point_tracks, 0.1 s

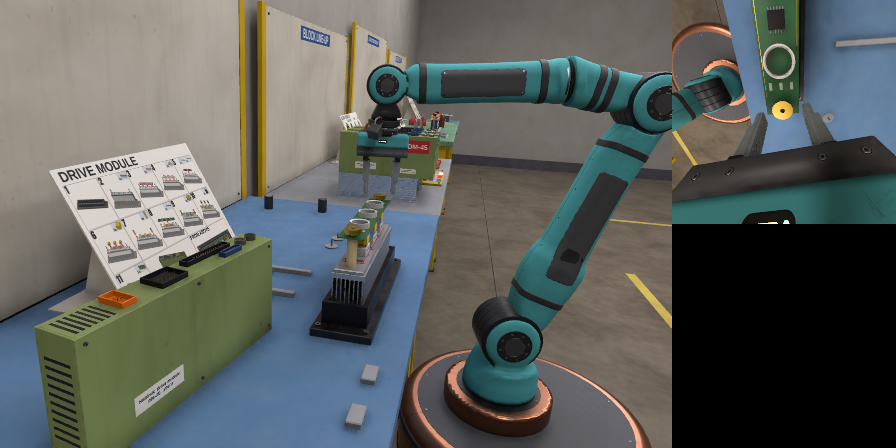R 99 -82 1108, -4 96 28, -100 -6 7, 50. Camera 433, 4 -96 -28
0: (382.2, 133.1, 1.074)
1: (394.1, 187.6, 1.106)
2: (363.2, 185.9, 1.111)

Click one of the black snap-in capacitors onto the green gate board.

0: (375.7, 122.1, 1.114)
1: (387.4, 175.0, 1.146)
2: (357.6, 173.4, 1.151)
